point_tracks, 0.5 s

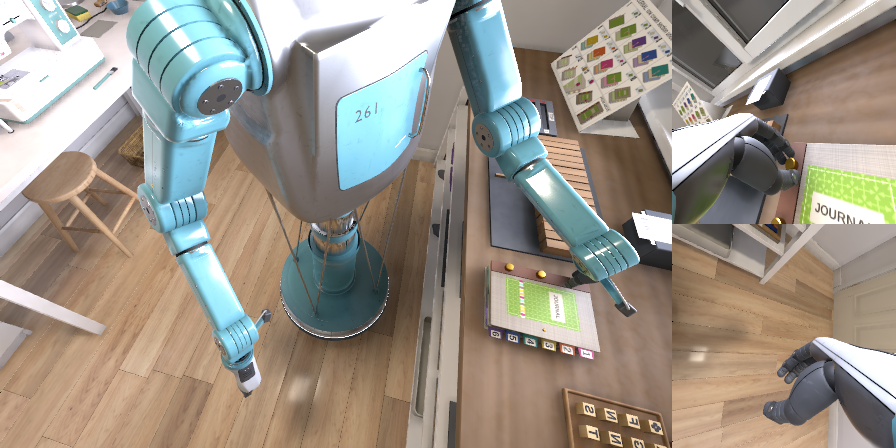R -239 360 774, -49 26 83, 40 92 -5, 40, tips 15 19 125, 21 74 125, 4 75 126. L 539 127 698, 0 55 84, -87 41 -27, 18, tips 15 -31 124, 24 -63 126, 7 -63 125. Base. Camera 1464, 0 -55 -84
0: (252.0, 374.6, 0.675)
1: (234.5, 356.3, 0.776)
2: (243.7, 378.9, 0.773)
3: (0.015, 0.019, 0.125)
4: (0.021, 0.074, 0.125)
5: (0.004, 0.075, 0.126)
10: (615.3, 254.5, 0.598)
11: (569.4, 283.2, 0.693)
12: (580.5, 275.5, 0.703)
13: (0.015, -0.031, 0.124)
14: (0.024, -0.063, 0.126)
15: (0.007, -0.063, 0.125)
base: (0.000, 0.000, 0.000)

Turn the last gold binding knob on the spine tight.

0: (251.9, 374.7, 0.675)
1: (234.3, 356.2, 0.776)
2: (243.6, 379.0, 0.773)
4: (0.021, 0.074, 0.126)
10: (615.4, 254.6, 0.598)
11: (571.1, 282.4, 0.694)
12: (579.3, 276.3, 0.702)
13: (0.015, -0.035, 0.124)
14: (0.024, -0.061, 0.126)
15: (0.007, -0.059, 0.125)
